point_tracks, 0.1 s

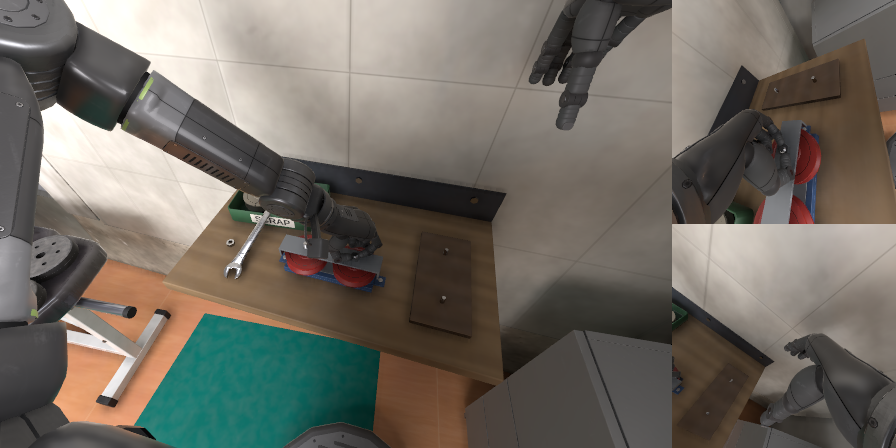R 251 -151 338, 2 68 73, 24 -71 66, 96, tips 15 -12 123, 21 106 124, 4 106 125, -13 107 122, -28 104 102. L 37 69 583, 2 68 73, -96 23 -18, 5, tips 17 -33 106, 18 -61 108, 6 -45 63, -10 -42 56, -22 -42 51. Base. Head 14 46. Camera 1414, -2 -68 -73
0: (625.7, -48.6, 0.250)
1: (566.0, 116.5, 0.300)
2: (541.1, 73.6, 0.376)
3: (0.015, -0.012, 0.123)
4: (0.021, 0.106, 0.124)
5: (0.004, 0.106, 0.125)
6: (-0.013, 0.107, 0.122)
7: (-0.028, 0.104, 0.102)
10: (355.5, 215.4, 0.495)
11: (347.6, 258.9, 0.581)
12: (359.6, 255.8, 0.586)
13: (0.017, -0.033, 0.106)
14: (0.018, -0.061, 0.108)
15: (0.006, -0.045, 0.063)
16: (-0.010, -0.042, 0.056)
17: (-0.022, -0.042, 0.051)
base: (0.000, 0.000, 0.000)
head: (0.245, 0.802)

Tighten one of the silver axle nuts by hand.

0: (627.0, -48.4, 0.250)
1: (567.0, 116.9, 0.300)
2: (541.9, 73.8, 0.376)
10: (356.5, 217.1, 0.494)
11: (349.6, 259.3, 0.582)
12: (359.3, 257.5, 0.584)
13: (0.019, -0.036, 0.104)
14: (0.019, -0.053, 0.105)
16: (-0.010, -0.042, 0.057)
